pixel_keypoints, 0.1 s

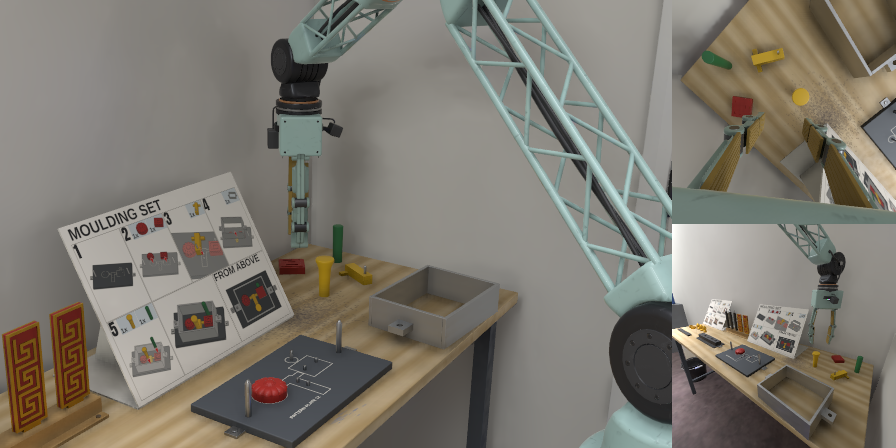R -77 11 1778, -2 96 29, 13 29 -95, 76. Base. Camera 702, 2 -95 -31

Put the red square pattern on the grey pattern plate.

R465416529462489529465510531 B500500500
